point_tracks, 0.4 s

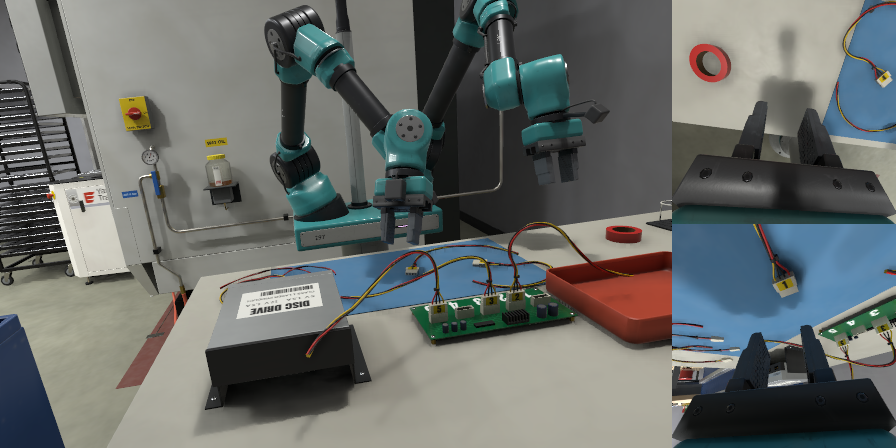R 114 23 708, -10 98 -17, 86 0 -51, 36. L 430 -91 772, 14 99 -1, -99 13 -9, 36. Camera 1142, -11 -96 -26
0: (403.8, 171.1, 0.728)
1: (384.6, 235.6, 0.722)
2: (414.6, 236.1, 0.694)
10: (548.1, 114.8, 0.772)
11: (543.1, 177.8, 0.769)
12: (570.2, 174.2, 0.774)

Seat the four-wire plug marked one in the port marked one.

0: (413.1, 186.4, 0.772)
1: (392.0, 242.2, 0.731)
2: (423.1, 242.1, 0.708)
10: (548.0, 114.8, 0.772)
11: (543.0, 177.9, 0.769)
12: (570.1, 174.2, 0.774)
